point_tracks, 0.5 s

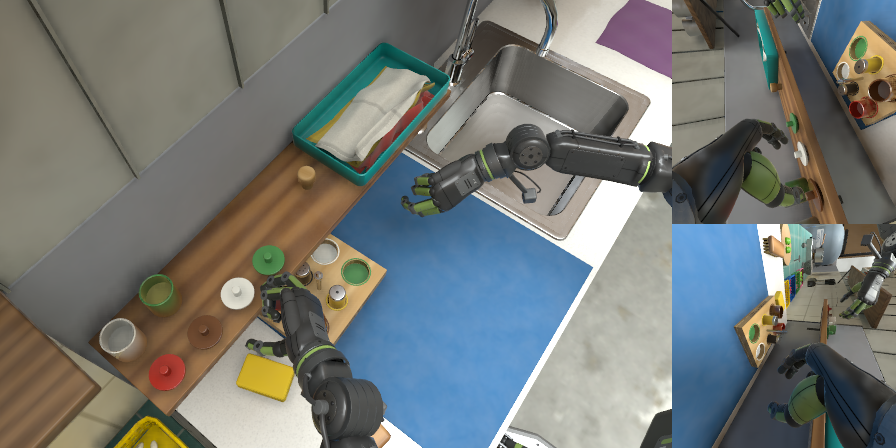R 160 -62 1017, -61 -7 79, -58 71 -39, 43, tips 15 18 125, 24 75 125, 6 76 125, -10 40 66, -21 39 60. L -107 137 760, -79 5 61, -26 87 -41, 67, tips 15 -6 125, 24 -87 126, 6 -88 126, -10 -40 66, -22 -40 59. Base. Camera 1038, 0 -48 -88
0: (465.9, 192.8, 0.922)
1: (424.6, 180.6, 1.029)
2: (408.1, 202.4, 1.005)
3: (0.015, 0.018, 0.125)
4: (0.024, 0.075, 0.125)
5: (0.006, 0.076, 0.125)
6: (-0.010, 0.040, 0.066)
7: (-0.021, 0.039, 0.060)
10: (326.3, 320.7, 0.688)
11: (252.9, 344.5, 0.742)
12: (271.5, 288.6, 0.779)
13: (0.015, -0.006, 0.125)
14: (0.024, -0.087, 0.126)
15: (0.006, -0.088, 0.126)
16: (-0.010, -0.040, 0.066)
17: (-0.022, -0.040, 0.059)
base: (0.000, 0.000, 0.000)

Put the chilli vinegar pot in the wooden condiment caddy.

0: (465.9, 192.6, 0.922)
1: (424.6, 180.4, 1.029)
2: (408.0, 202.3, 1.005)
6: (-0.010, 0.040, 0.065)
10: (286.2, 299.9, 0.693)
11: (216.8, 334.1, 0.741)
12: (230.0, 276.9, 0.778)
14: (0.024, -0.088, 0.125)
17: (-0.021, -0.040, 0.059)
